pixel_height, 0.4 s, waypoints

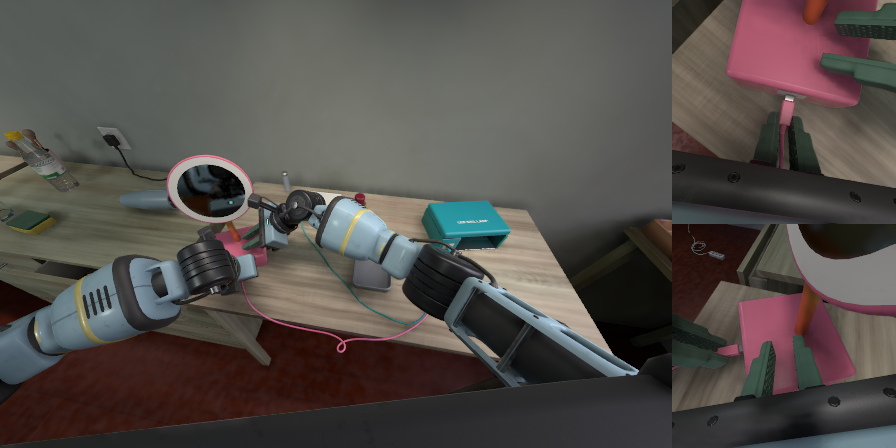R -235 467 374, -81 59 -2, -20 -23 95, 21. L -242 500 291, -14 89 44, 95 0 31, 12. Base. Head -5 47. Camera 536, 0 73 68, 100 0 0

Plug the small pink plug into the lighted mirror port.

R248242061499500500501 L240274032500500500488 B500501500
